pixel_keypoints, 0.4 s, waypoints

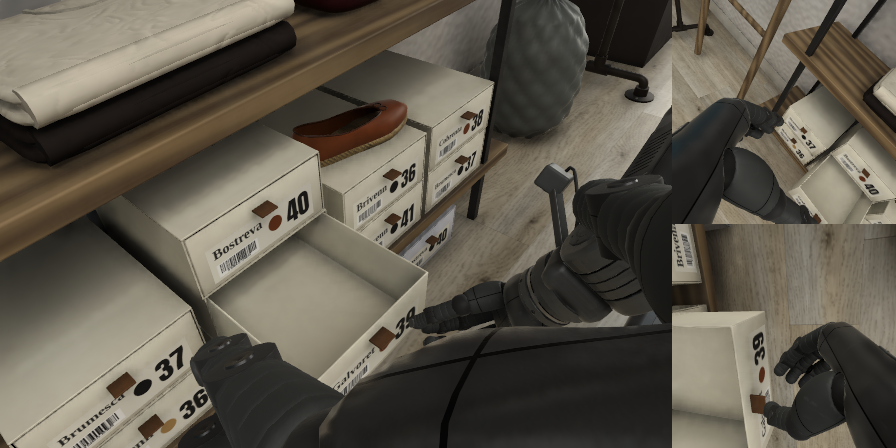R 104 116 552, -89 29 36, 45 43 78, 28, tips 15 25 124, 21 68 126, 4 68 125, -12 69 122, -28 71 109. L 24 20 135, -10 -10 99, 91 -42 5, 96, tips 15 12 123, 21 -106 124, 4 -106 125, -13 -107 122, -28 -104 102. Camera 654, -6 -74 -67

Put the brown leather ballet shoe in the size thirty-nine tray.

R711531513607605526620600531t500500501i500500500m500500500r500500500l500500500 L960973500768475501393743500
